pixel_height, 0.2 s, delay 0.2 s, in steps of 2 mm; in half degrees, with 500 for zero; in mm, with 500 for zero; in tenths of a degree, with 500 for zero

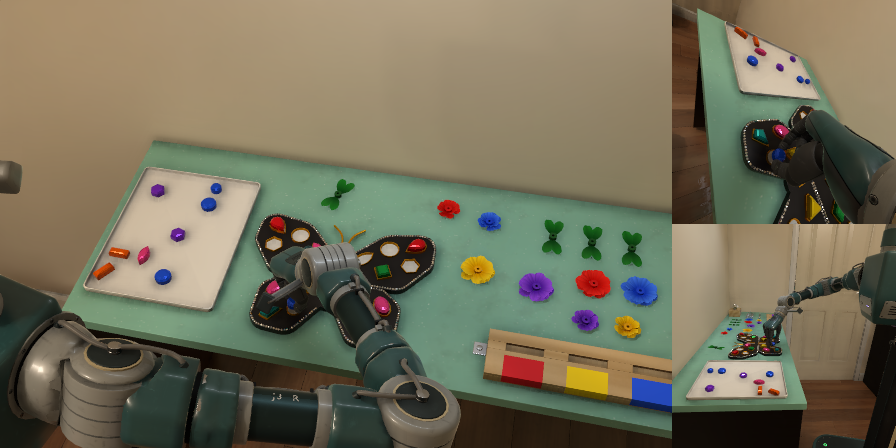R -120 1144 816, -1 100 3, -56 -3 83, 9, tips 15 28 124, 16 60 125, 7 45 63, -10 42 56, -22 42 51. Base. Camera 1967, -3 76 65, 100 4 0

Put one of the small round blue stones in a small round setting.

R291300408500500500491t501512497i502490497m500500500r500500500l500500500 B500500500
